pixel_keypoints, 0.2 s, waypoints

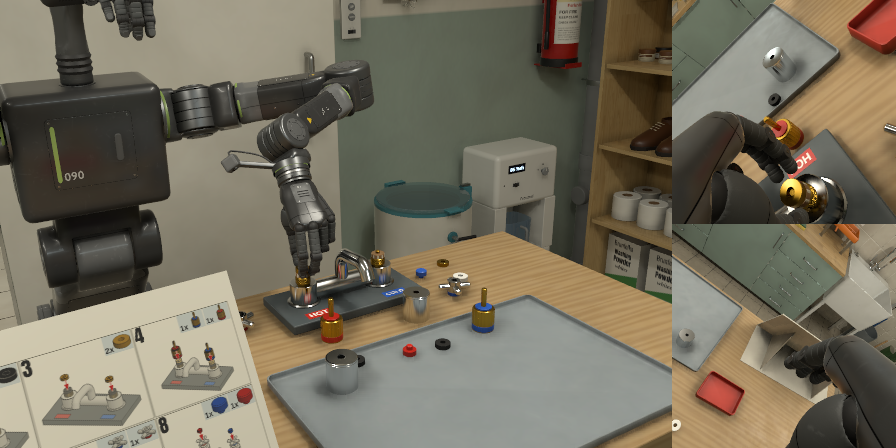R -280 -276 965, 3 94 34, 47 29 -84, 96, tips 15 -12 123, 21 106 124, 4 106 125, -13 107 122, -28 104 102. L -57 68 1171, 4 94 34, -39 -30 87, 30, tips 15 -24 125, 23 -69 126, 7 -69 125, -10 -40 66, -21 -39 60. Camera 1402, -4 -94 -34

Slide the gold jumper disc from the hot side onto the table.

R289104500292202500310208500 L462461501461555497470567505t500494500i500506500m500505500r500501499l499500499
